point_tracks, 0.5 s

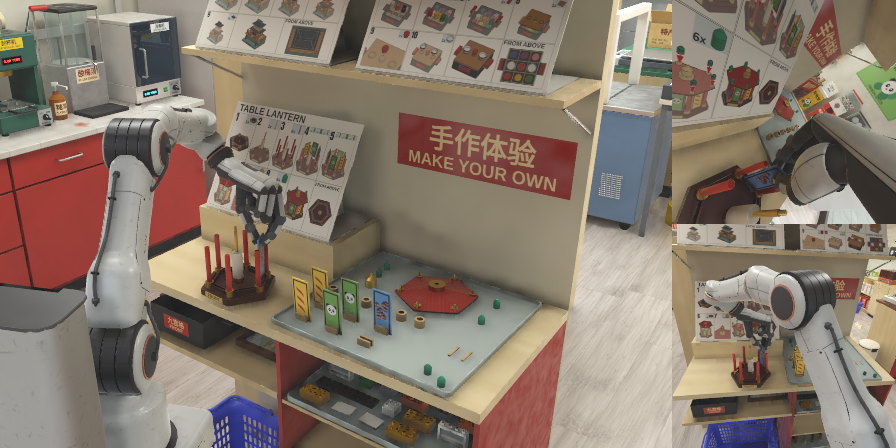R -175 29 1680, 4 99 12, 99 -2 -14, 0, tips 22 54 176, 34 76 178, 9 75 178, -14 60 80, -31 59 72. Base. Camera 831, 0 -92 -39
0: (257.7, 184.5, 1.665)
1: (256.3, 235.5, 1.681)
2: (264.6, 235.3, 1.678)
3: (0.022, 0.054, 0.176)
4: (0.034, 0.076, 0.178)
5: (0.009, 0.075, 0.178)
6: (-0.014, 0.060, 0.080)
7: (-0.031, 0.059, 0.072)
base: (0.000, 0.000, 0.000)

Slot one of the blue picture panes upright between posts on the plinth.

0: (258.1, 184.7, 1.663)
1: (256.6, 235.7, 1.680)
2: (264.9, 235.6, 1.677)
3: (0.023, 0.062, 0.173)
4: (0.033, 0.073, 0.176)
5: (0.009, 0.072, 0.175)
6: (-0.014, 0.060, 0.079)
